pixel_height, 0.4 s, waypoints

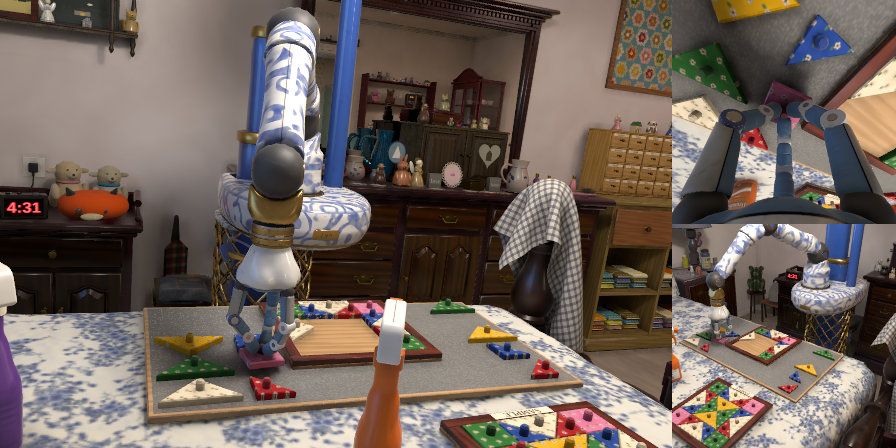R -72 342 777, -1 100 -1, 93 1 37, 8, tips 0 -12 146, 11 6 146, -10 6 146. Base. Camera 388, 2 20 98, 99 -10 0

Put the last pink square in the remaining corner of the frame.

R288316080500502500492t500504498i495498497m506496497 B500500500
